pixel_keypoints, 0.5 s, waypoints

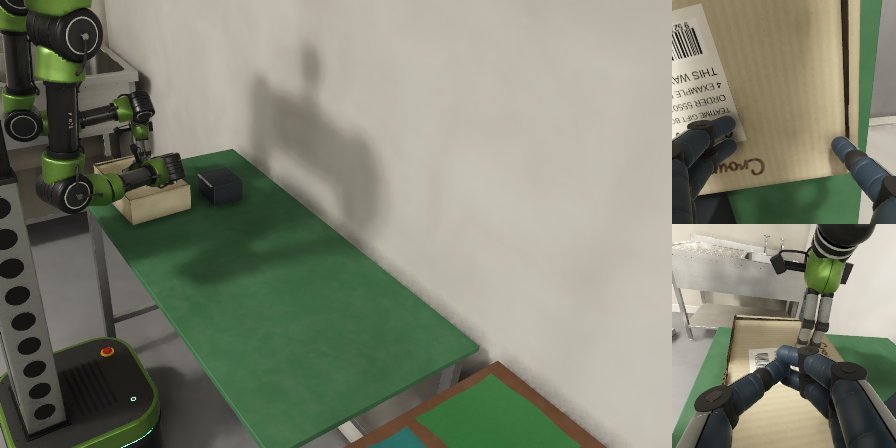R -637 -185 1939, -43 -23 87, 86 -41 31, 0, tips 0 -3 143, 12 2 145, -12 2 145. L -673 -228 2116, -9 84 54, -42 -52 74, 85, tips 0 52 145, 12 -51 146, -12 -50 147. Base. Camera 1071, 9 -85 -52

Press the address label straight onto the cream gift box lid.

R321419494313424496322421499t500499501i500501501m500500500 L304355501304391503310414499t500500500i500500501m500500501 B500500500
